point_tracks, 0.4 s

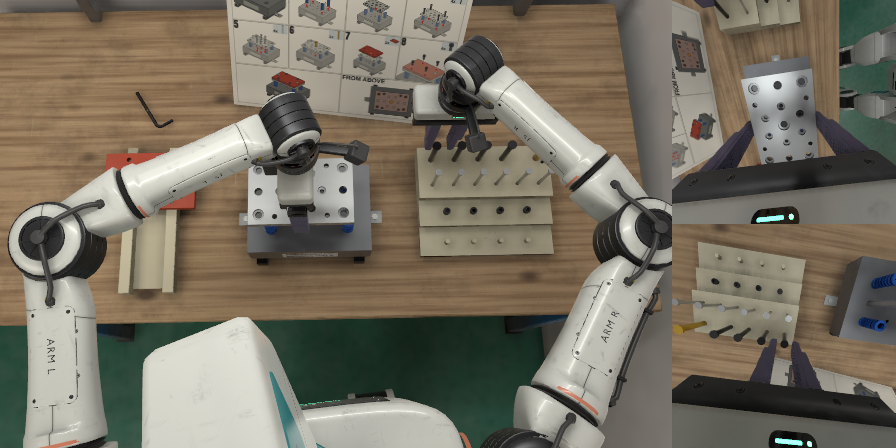R 181 -145 1040, 0 25 97, -100 2 -1, 27. L -57 -53 962, -1 26 97, 2 97 -26, 110. Base. Camera 1104, 1 -25 -97
0: (452.2, 110.3, 0.924)
1: (452.3, 139.9, 1.040)
2: (425.2, 140.3, 1.039)
10: (295.7, 164.3, 0.846)
11: (300.3, 229.4, 0.945)
12: (299.6, 152.7, 0.979)
base: (0.000, 0.000, 0.000)

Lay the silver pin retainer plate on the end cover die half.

0: (451.8, 110.9, 0.923)
1: (452.0, 140.3, 1.039)
2: (424.9, 140.7, 1.039)
10: (302.7, 165.5, 0.855)
11: (306.8, 225.5, 0.956)
12: (306.0, 157.0, 0.986)
